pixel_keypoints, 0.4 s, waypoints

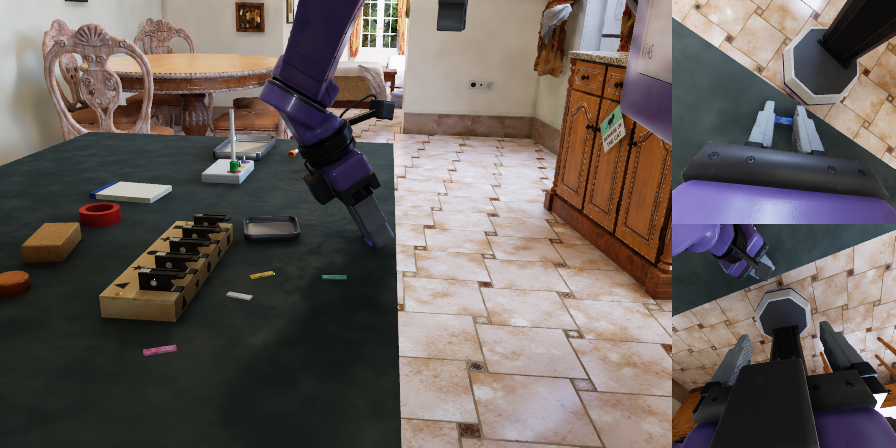R 140 -245 703, -2 94 34, 23 -32 92, 94. L 52 9 771, 45 77 45, 33 32 -89, 27. Camera 284, 2 -94 -34

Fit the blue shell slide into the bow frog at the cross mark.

R624091500 L489367482538490486525475481
